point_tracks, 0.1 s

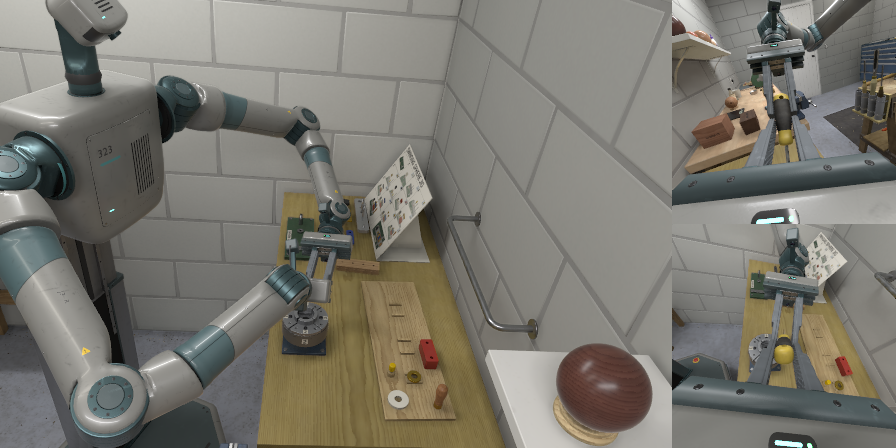R -54 153 1179, 15 13 98, 98 8 -16, 31. L -49 151 1212, -18 67 -72, -98 -9 16, 30. Camera 1043, 8 -83 -54
0: (300.9, 287.6, 1.061)
1: (301.5, 286.7, 1.183)
2: (322.6, 289.0, 1.174)
10: (324.3, 250.2, 1.298)
11: (304.9, 284.4, 1.216)
12: (324.9, 286.6, 1.208)

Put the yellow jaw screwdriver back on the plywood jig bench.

0: (300.9, 287.6, 1.060)
1: (296.2, 286.2, 1.184)
2: (327.3, 289.3, 1.172)
10: (324.7, 250.1, 1.300)
11: (307.3, 284.5, 1.217)
12: (323.4, 286.2, 1.210)
